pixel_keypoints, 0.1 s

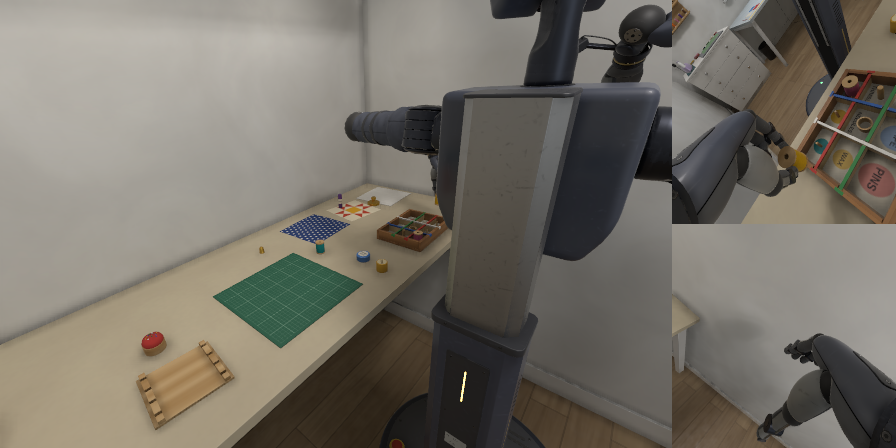R 708 -290 853, 7 91 42, 54 -38 75, 96, tips 15 -12 123, 21 106 124, 4 106 125, -13 107 122, -28 104 102. L 379 -109 1172, 7 90 43, -35 -38 85, 12, tips 15 -29 124, 16 -67 125, 7 -44 64, -10 -41 56, -21 -41 51. Base. Camera 542, -6 -91 -42

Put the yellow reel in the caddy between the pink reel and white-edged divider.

R777261500t500500500 L599412461596460458598463465t501487496i501512496m500499499r500498499l500499499 B500500500
